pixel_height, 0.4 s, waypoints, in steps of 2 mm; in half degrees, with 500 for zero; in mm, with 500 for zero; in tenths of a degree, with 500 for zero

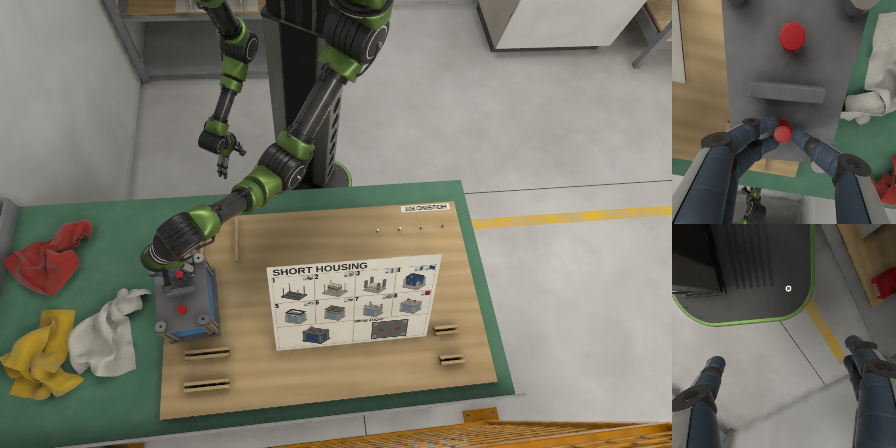R -328 1527 961, 0 100 0, -39 0 -92, 126, tips 0 -75 146, 12 74 147, -12 74 147. L -330 1067 333, 2 100 1, -98 2 -20, 13, tips 0 16 145, 12 -15 146, -12 -12 146. Base. Camera 2075, 6 91 41, 100 -7 0

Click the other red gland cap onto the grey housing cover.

R231160274t500500500i500500500m500500500 L177272505500500500536t500517500i500482500m500477499 B500500500
